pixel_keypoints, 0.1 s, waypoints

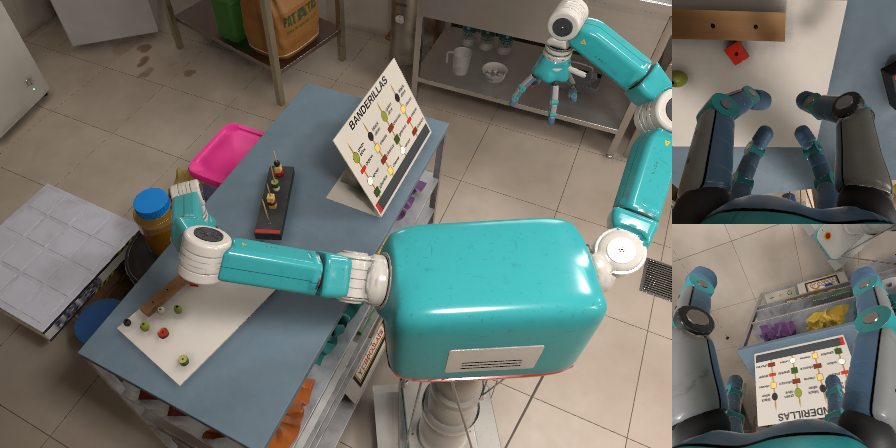R 500 -299 1330, 5 62 78, -100 6 2, 126, tips 0 -73 123, 72 0 123, 0 72 123, -72 0 123. L -343 63 1484, 6 61 79, -13 -78 61, 33, tips 0 23 123, 24 0 123, 0 -24 123, -24 0 123. Base. Camera 1313, -5 -62 -78

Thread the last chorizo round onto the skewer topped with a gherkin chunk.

R717251500734311500674317500 L335543474349568477349596473t500501500i502500500m500499500r499500500 B500500500
